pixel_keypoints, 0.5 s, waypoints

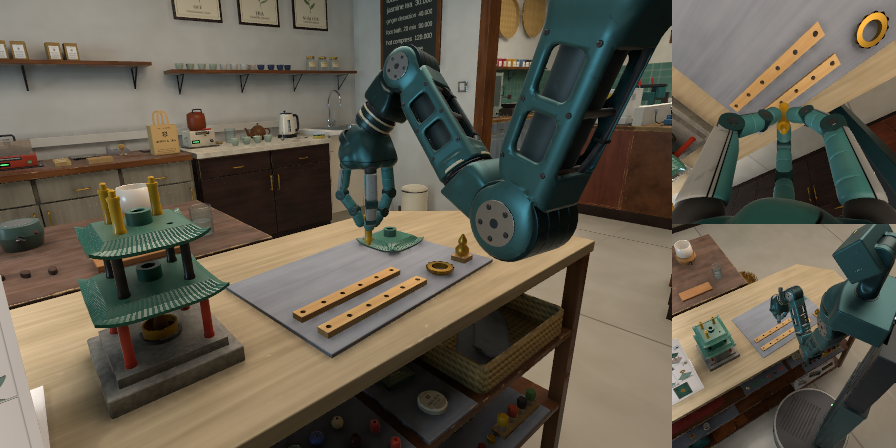R 55 -7 682, 4 95 31, 89 11 -45, 9, tips 0 -13 152, 11 6 152, -11 6 152. Base. Camera 360, -4 -95 -30

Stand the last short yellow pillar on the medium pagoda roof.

R415310319416440321430440337t500510495i487492492m514492492 B500500500
